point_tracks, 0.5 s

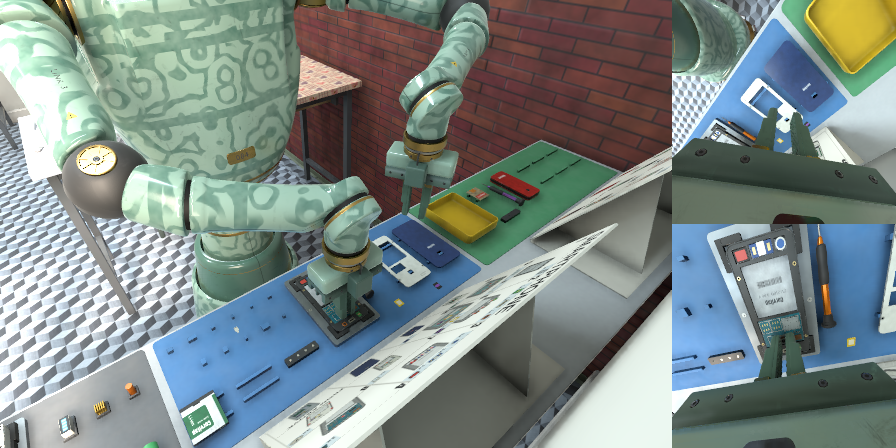R 16 142 631, 1 77 64, 80 -39 45, 7. L 146 -27 696, 2 77 64, 92 25 -32, 20. Base. Camera 542, -1 -76 -64
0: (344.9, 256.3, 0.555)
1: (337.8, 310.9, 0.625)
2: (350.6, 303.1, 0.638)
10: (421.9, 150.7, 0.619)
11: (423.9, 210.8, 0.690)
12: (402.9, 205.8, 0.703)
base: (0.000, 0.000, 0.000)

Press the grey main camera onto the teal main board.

0: (345.3, 256.5, 0.555)
1: (337.0, 311.9, 0.624)
2: (352.1, 302.5, 0.639)
10: (421.8, 150.7, 0.619)
11: (423.9, 210.8, 0.690)
12: (402.8, 205.8, 0.702)
